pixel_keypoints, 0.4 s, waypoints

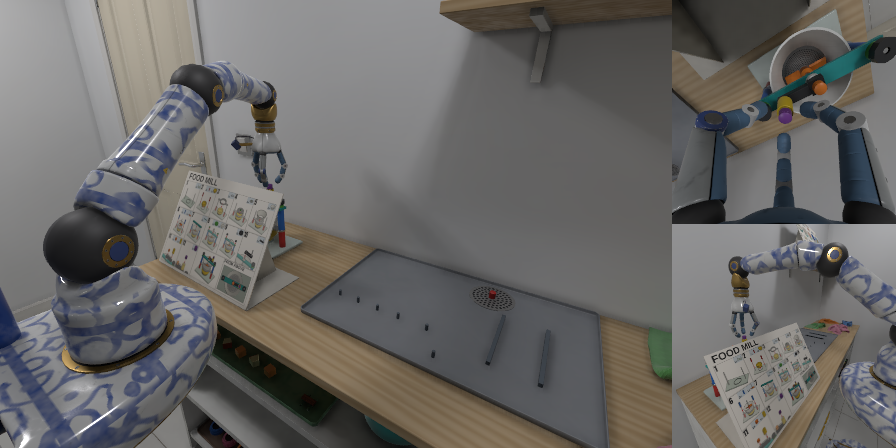R -216 -140 1034, -3 91 40, 7 -40 91, 43, tips 0 -30 147, 25 15 147, -25 15 147. Base. Camera 504, 0 -92 -38

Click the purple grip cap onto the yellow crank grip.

R421367471420431458428421481t500490500i510506500m490506500 B500500500
